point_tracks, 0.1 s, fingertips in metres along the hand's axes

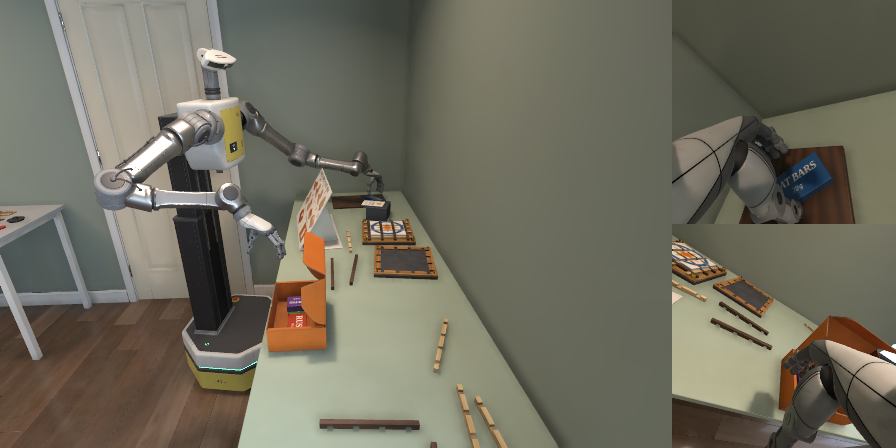R -246 97 1302, 2 92 39, 97 8 -24, 104, tips 9 -10 133, 25 113 134, 7 113 136, -12 114 131. L 229 -189 2169, 2 92 39, -78 26 -56, 69, tips 12 -9 134, 24 -94 135, 6 -94 135, -11 -94 131. Base. Camera 1524, -2 -92 -39
0: (261.7, 219.0, 1.256)
1: (249.1, 249.0, 1.317)
2: (281.5, 252.3, 1.287)
3 thumb: (0.009, -0.010, 0.133)
4 index: (0.025, 0.113, 0.134)
5 middle: (0.007, 0.113, 0.136)
6 ring: (-0.012, 0.114, 0.131)
10: (374.5, 170.7, 2.122)
11: (368.5, 192.3, 2.143)
12: (379.6, 189.2, 2.194)
13 thumb: (0.012, -0.009, 0.134)
14 index: (0.024, -0.094, 0.135)
15 middle: (0.006, -0.094, 0.135)
16 ring: (-0.011, -0.094, 0.131)
base: (0.000, 0.000, 0.000)

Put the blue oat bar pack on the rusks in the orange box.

0: (261.8, 219.0, 1.256)
1: (249.2, 249.0, 1.317)
2: (281.6, 252.3, 1.287)
3 thumb: (0.009, -0.009, 0.133)
10: (374.1, 174.2, 2.129)
11: (368.2, 195.7, 2.151)
12: (379.2, 192.5, 2.201)
13 thumb: (0.012, -0.008, 0.134)
14 index: (0.024, -0.093, 0.135)
